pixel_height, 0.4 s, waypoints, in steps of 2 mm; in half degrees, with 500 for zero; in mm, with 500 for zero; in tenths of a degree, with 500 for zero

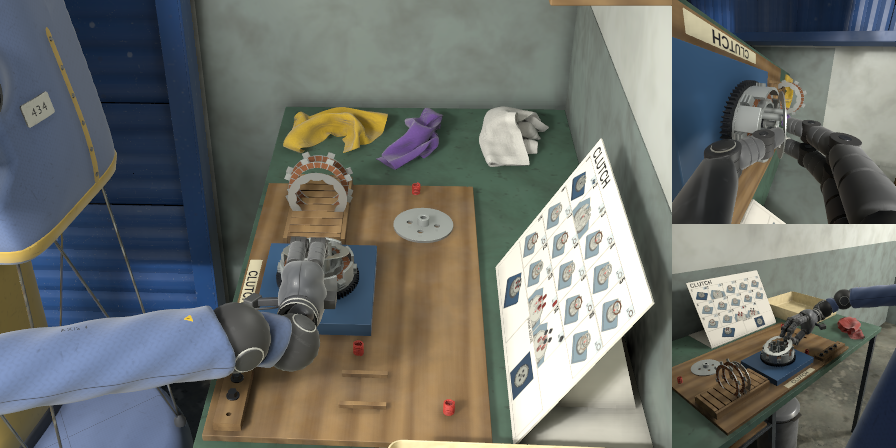R -63 890 1230, 8 19 98, 1 -98 19, 0, tips 0 -10 175, 15 9 177, -15 9 177. Base. Camera 1805, -2 56 83, 100 3 0

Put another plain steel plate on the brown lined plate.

R311257460498500500503t500496500i500504500m500504500 B500500500
